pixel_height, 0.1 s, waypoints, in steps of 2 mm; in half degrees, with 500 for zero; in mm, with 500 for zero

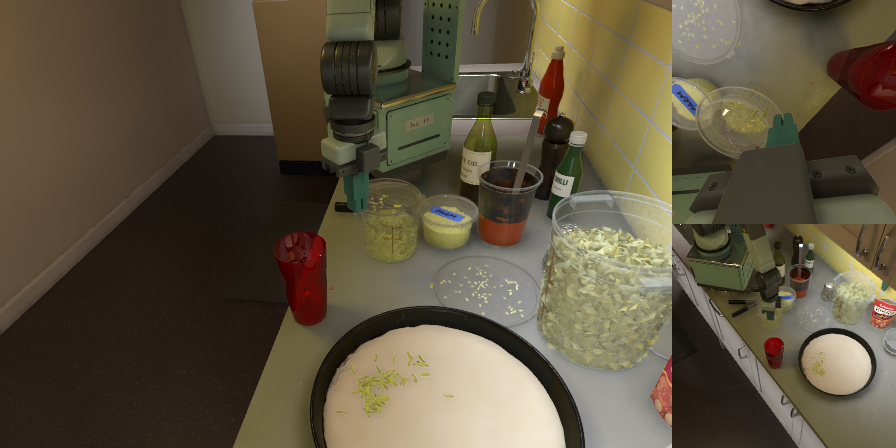R 7 383 625, 0 100 -1, -83 -1 -56, 2. Camera 1443, -4 56 83, 100 8 0

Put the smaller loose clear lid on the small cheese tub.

R353197525500500500498
